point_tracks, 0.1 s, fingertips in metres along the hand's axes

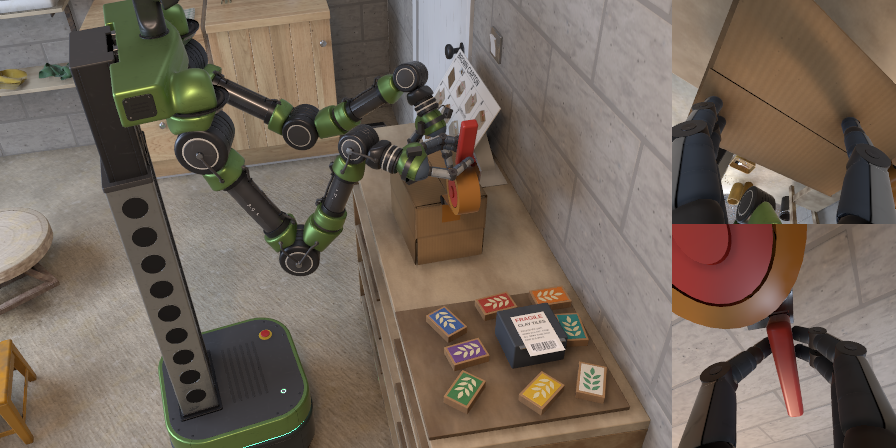R 283 -152 1474, 99 -15 8, -17 -83 53, 16, tips 0 -17 145, 12 15 145, -12 17 146. L 252 -168 1790, 8 79 61, 64 43 -63, 126, tips 0 75 145, 12 -74 147, -12 -74 147. Base. Camera 1193, -8 -79 -61
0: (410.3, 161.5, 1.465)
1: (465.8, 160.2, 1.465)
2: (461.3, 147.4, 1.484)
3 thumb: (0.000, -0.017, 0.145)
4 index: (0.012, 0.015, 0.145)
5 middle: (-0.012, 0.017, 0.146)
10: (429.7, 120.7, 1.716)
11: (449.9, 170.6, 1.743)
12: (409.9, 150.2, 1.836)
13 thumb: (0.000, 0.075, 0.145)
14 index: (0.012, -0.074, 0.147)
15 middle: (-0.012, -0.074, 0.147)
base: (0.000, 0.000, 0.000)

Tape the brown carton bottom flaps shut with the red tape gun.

0: (405.1, 146.4, 1.489)
1: (459.0, 141.4, 1.490)
2: (456.2, 135.5, 1.505)
3 thumb: (0.000, 0.004, 0.135)
4 index: (0.012, 0.003, 0.140)
5 middle: (-0.012, -0.001, 0.139)
10: (429.6, 122.6, 1.718)
11: (448.4, 171.8, 1.748)
12: (411.1, 152.8, 1.835)
13 thumb: (0.000, 0.074, 0.145)
14 index: (0.012, -0.070, 0.148)
15 middle: (-0.012, -0.069, 0.149)
